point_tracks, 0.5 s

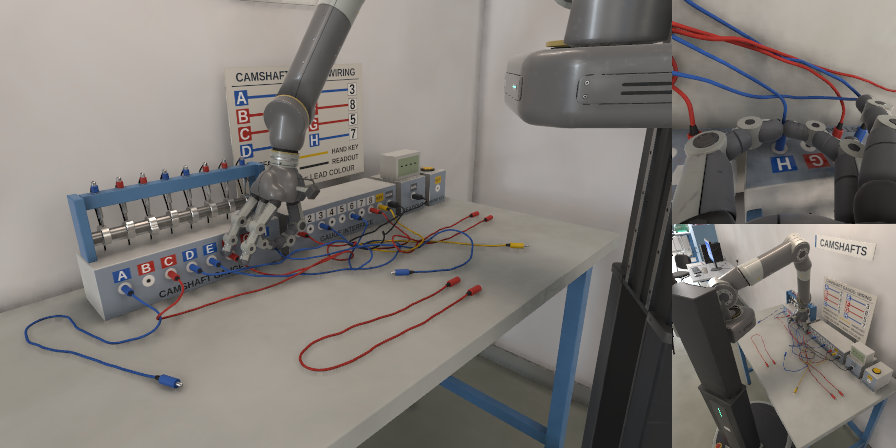R -133 50 956, -14 97 19, -68 4 -73, 0, tips 0 -13 158, 30 95 176, 0 8 160, -30 95 176. Base. Camera 1255, -4 -94 -33
0: (279.4, 190.9, 0.933)
1: (276.2, 246.2, 0.963)
2: (268.9, 247.0, 0.948)
3: (0.000, -0.013, 0.158)
4: (0.030, 0.095, 0.176)
5: (0.000, 0.008, 0.160)
6: (-0.030, 0.095, 0.176)
base: (0.000, 0.000, 0.000)

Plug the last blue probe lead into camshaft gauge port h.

0: (279.6, 190.3, 0.931)
1: (276.2, 245.6, 0.962)
2: (268.9, 246.4, 0.947)
3: (0.000, -0.012, 0.156)
4: (0.030, 0.108, 0.169)
5: (0.000, 0.005, 0.157)
6: (-0.030, 0.109, 0.169)
base: (0.000, 0.000, -0.001)
